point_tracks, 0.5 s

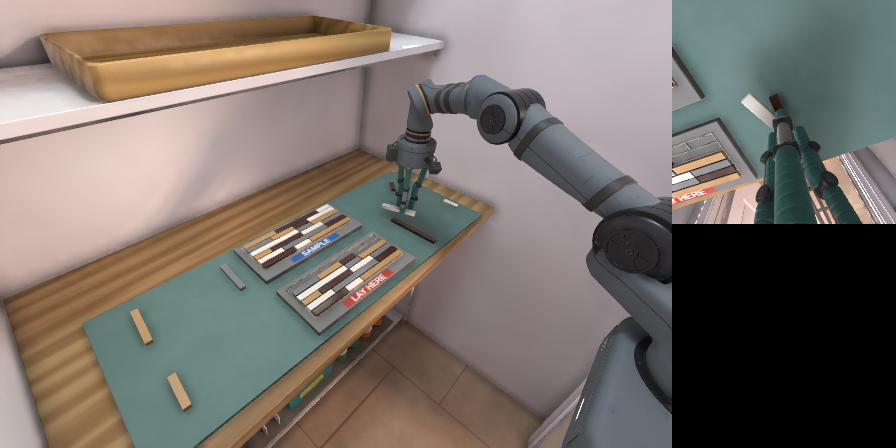R 197 -53 964, -5 82 57, 40 -51 76, 24. Camera 612, 4 -79 -61
0: (410.7, 166.6, 0.896)
1: (401.5, 208.4, 0.948)
2: (405.3, 201.3, 0.981)

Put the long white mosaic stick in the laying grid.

0: (398.5, 171.7, 0.869)
1: (394.1, 215.0, 0.918)
2: (392.6, 208.0, 0.950)
